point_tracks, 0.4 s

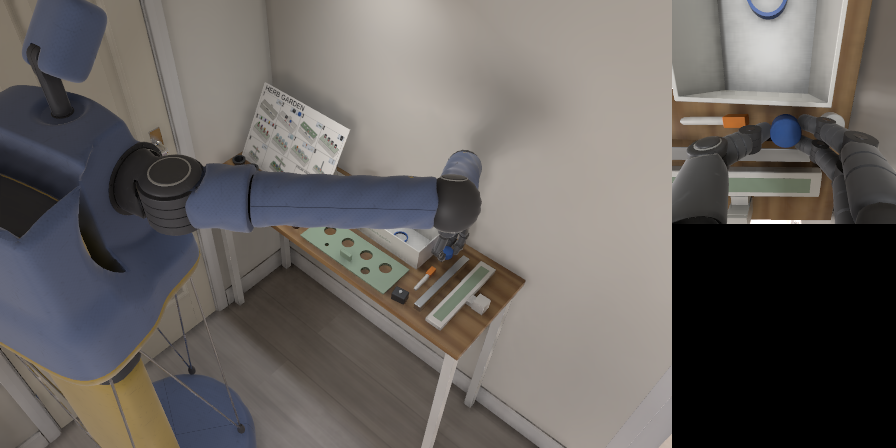R 352 87 1851, 0 68 73, 70 -52 49, 30, tips 0 -27 176, 15 27 178, -15 25 178. Base. Camera 1441, 0 -69 -72
0: (451.9, 224.8, 1.763)
1: (441.3, 254.9, 1.839)
2: (451.0, 246.3, 1.863)
3: (0.000, -0.027, 0.176)
4: (0.015, 0.027, 0.178)
5: (-0.015, 0.025, 0.178)
base: (0.000, 0.000, 0.000)

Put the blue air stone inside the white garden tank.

0: (453.1, 200.1, 1.689)
1: (444.3, 231.8, 1.767)
2: (449.9, 224.8, 1.787)
3: (0.000, -0.019, 0.174)
4: (0.015, 0.021, 0.176)
5: (-0.015, 0.020, 0.176)
